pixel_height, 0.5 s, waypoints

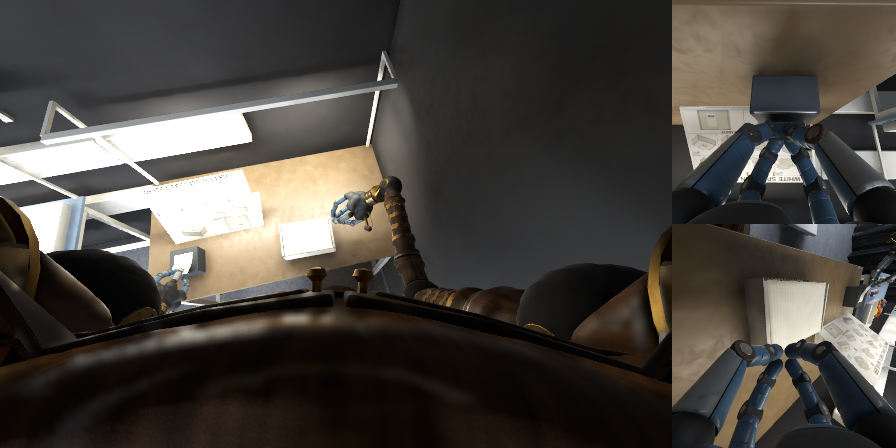R 5 982 413, -69 71 -13, -62 -50 60, 12, tips 0 -16 179, 16 0 179, 0 16 179, -15 0 178. L -650 1017 173, -17 64 75, -59 54 -60, 2, tips 0 9 180, 10 -1 180, -1 -12 179, -13 -1 178. Base. Head 2 69. Camera 1131, 0 93 36, 100 0 0

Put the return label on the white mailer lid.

R336217148500500500501t500500500i500500500m500500499r500500500 L169270164500500500498t500491495i489501494m501511494r507501496 B500500500 E499500
